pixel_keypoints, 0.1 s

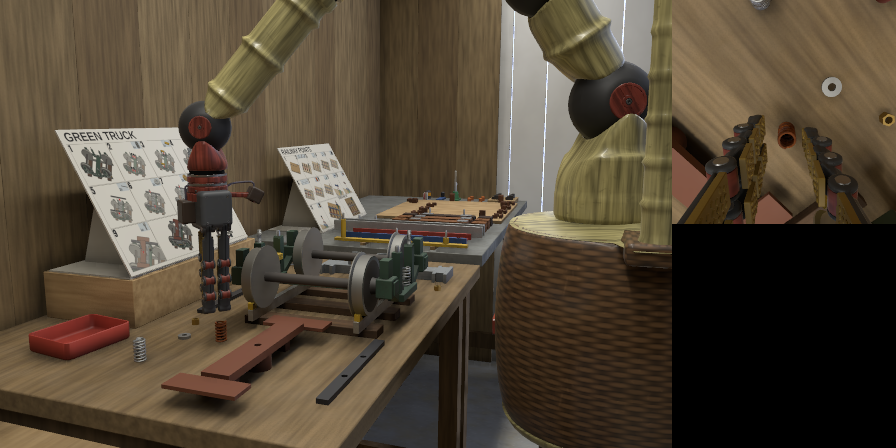R -205 120 1052, 1 99 16, -49 -14 86, 32. Base. Camera 364, -1 -99 -16

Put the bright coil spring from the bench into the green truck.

R347496472359610475343601469 B500500500
